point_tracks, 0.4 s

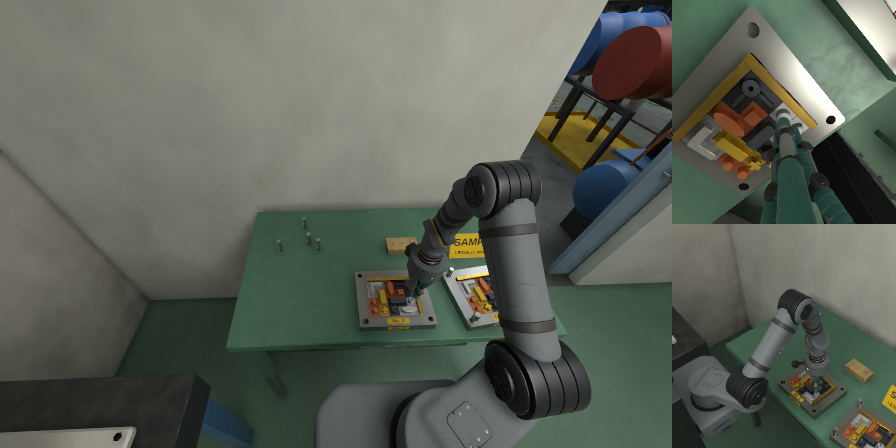R 255 226 880, 0 70 72, 100 -3 3, 4. Base. Camera 1695, 0 -70 -72
0: (421.7, 271.5, 0.794)
1: (409.5, 292.6, 0.880)
2: (416.9, 292.4, 0.880)
base: (0.000, 0.000, 0.000)

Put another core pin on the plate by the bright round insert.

0: (421.0, 273.5, 0.802)
1: (409.5, 294.3, 0.887)
2: (415.6, 294.0, 0.888)
